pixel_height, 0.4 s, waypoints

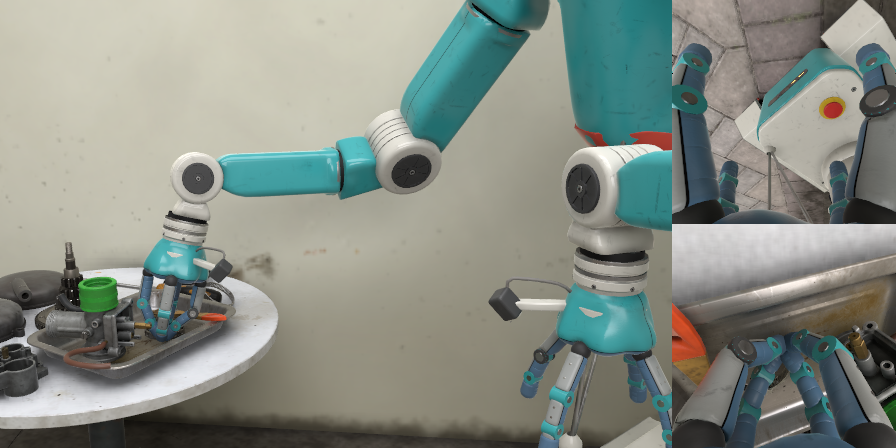R -236 377 886, -22 96 -19, -97 -24 -6, 0, tips 0 -5 123, 7 0 123, 0 5 121, -9 0 123. L 236 329 575, 0 100 0, -63 1 78, 126, tips 0 73 123, 73 0 123, 0 -73 123, -73 0 123. Camera 396, 0 25 97, 100 0 0

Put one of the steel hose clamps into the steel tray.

R163331018500500500520t500487501i509500500m500513502r492500500
